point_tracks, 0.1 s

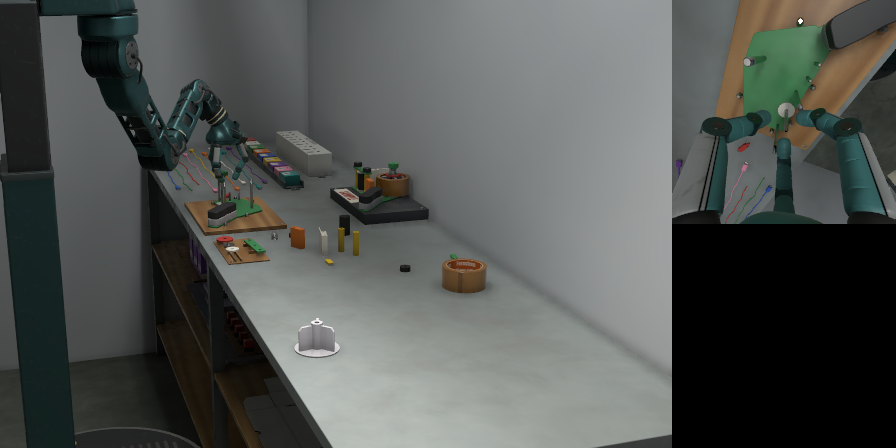R -308 -135 2777, 1 96 29, -97 8 -22, 35, tips 0 -26 152, 22 13 152, -22 13 152. Base. Camera 1526, 0 -96 -27
0: (222.5, 132.1, 2.742)
1: (234.2, 173.9, 2.783)
2: (214.4, 175.1, 2.771)
3: (0.000, -0.026, 0.152)
4: (0.022, 0.013, 0.152)
5: (-0.022, 0.013, 0.152)
base: (0.000, 0.000, 0.000)

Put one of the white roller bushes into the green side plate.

0: (236.9, 125.3, 2.707)
1: (248.9, 167.8, 2.747)
2: (228.1, 169.0, 2.736)
4: (0.023, 0.013, 0.152)
5: (-0.023, 0.013, 0.152)
